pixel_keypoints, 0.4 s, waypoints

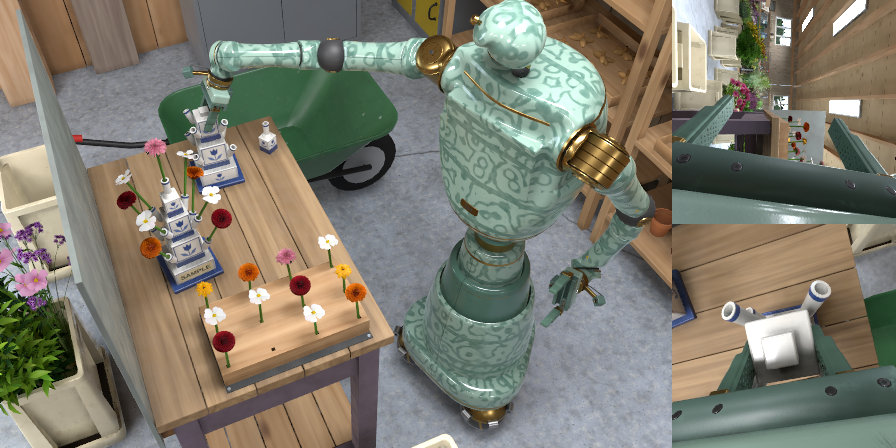R -365 -291 1950, -38 72 58, -35 -70 63, 58. L 568 219 1849, -67 44 -60, 1 -80 -60, 110. Base. Camera 2330, -3 -66 -75

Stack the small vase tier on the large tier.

R383295504373358506367337502 L732588500 B500500500
